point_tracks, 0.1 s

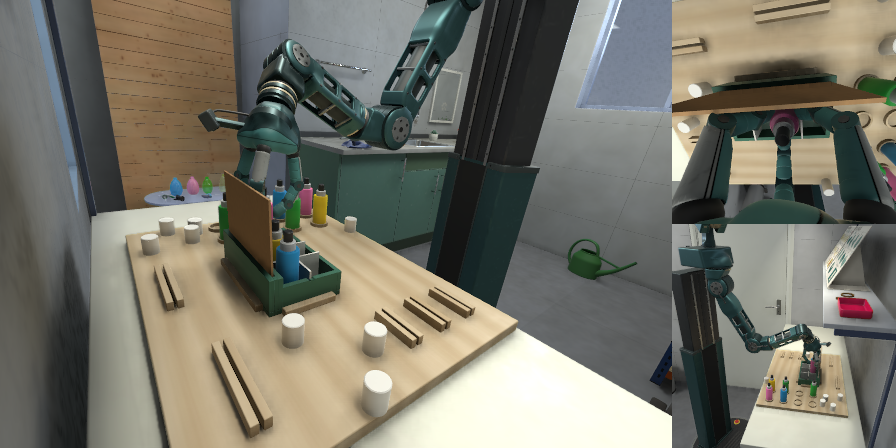R -119 -26 504, -17 96 22, 0 -22 98, 28, tips 0 -21 152, 20 12 152, -20 11 151. Base. Camera 1158, 8 -93 -35
0: (270.7, 131.0, 0.478)
1: (258.1, 209.6, 0.480)
2: (264.9, 204.6, 0.527)
3: (0.000, -0.021, 0.152)
4: (0.020, 0.012, 0.152)
5: (-0.020, 0.011, 0.151)
base: (0.000, 0.000, 0.000)

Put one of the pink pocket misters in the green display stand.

0: (270.8, 146.9, 0.487)
1: (259.6, 222.9, 0.497)
2: (264.2, 218.6, 0.529)
3: (0.000, -0.008, 0.145)
4: (0.002, 0.002, 0.142)
5: (-0.002, 0.002, 0.142)
